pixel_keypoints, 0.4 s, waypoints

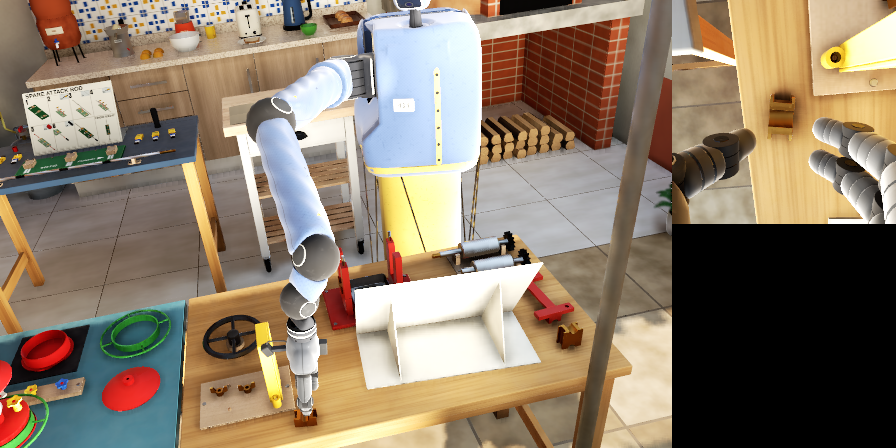R -64 372 1248, 3 85 52, -4 -52 86, 46, tips 0 -35 176, 15 33 178, -15 33 178. Base. Camera 1039, -11 -85 -52

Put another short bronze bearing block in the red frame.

R466720520468794521469764515t500505500i500496500m500495500 B500500500
